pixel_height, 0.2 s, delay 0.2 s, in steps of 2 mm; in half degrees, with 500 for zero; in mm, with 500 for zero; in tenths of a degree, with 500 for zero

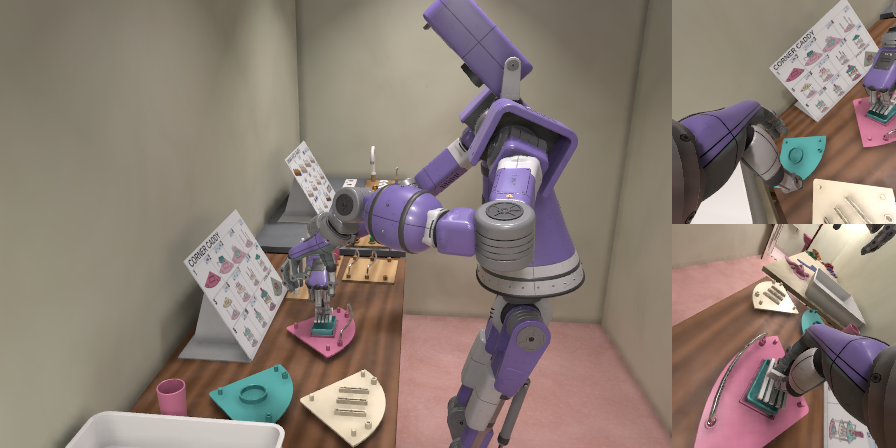R -41 705 1393, 0 100 0, -13 0 -99, 2, tips 15 36 124, 24 52 126, 6 54 125, -10 42 56. L -58 513 1113, 0 100 1, 93 0 -38, 70, tips 15 -4 124, 24 -89 125, 7 -89 125, -10 -40 66. Base. Camera 1566, 0 32 95, 100 1 0

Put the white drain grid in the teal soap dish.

R323309428498506499498t501510496i498493497m500495498r500500500 L311287526500500500501t500501500i500500500m500500500r500500500 B500500500
